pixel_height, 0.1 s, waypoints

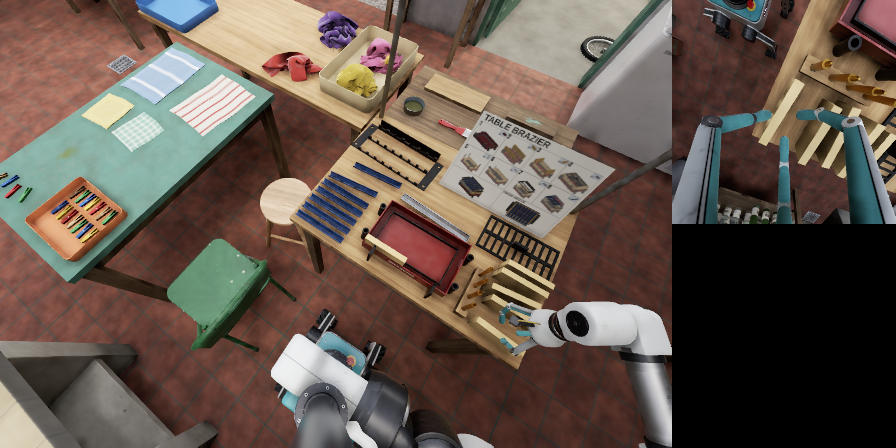R 485 850 47, 0 100 0, 64 0 77, 44, tips 0 -29 200, 24 14 199, -24 15 199. Base. Camera 972, -1 91 41, 100 1 0

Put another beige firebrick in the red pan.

R505333092500499500499i498501500m501500500 B499500500
